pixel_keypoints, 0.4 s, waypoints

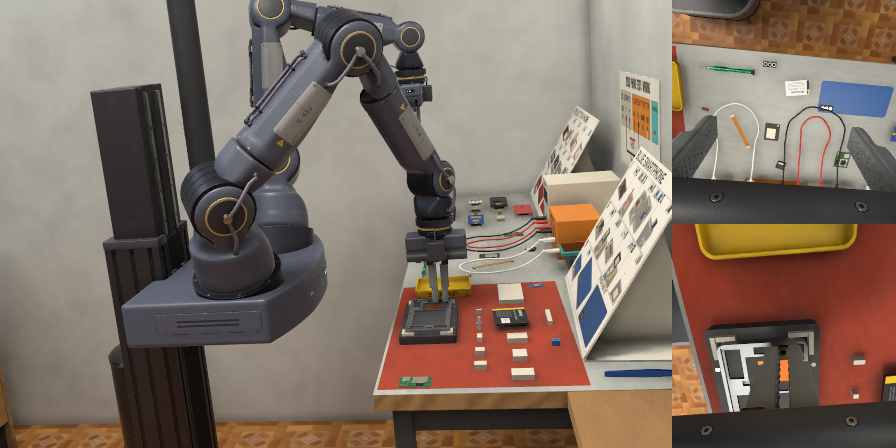R 197 134 1487, 10 97 21, 99 -7 -16, 7. L 184 -203 1816, 10 97 22, 16 -23 96, 110. Base. Camera 1286, -10 -97 -22

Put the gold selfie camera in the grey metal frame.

R598514500594606500611605500 L574289500580363500576373500 B500500500
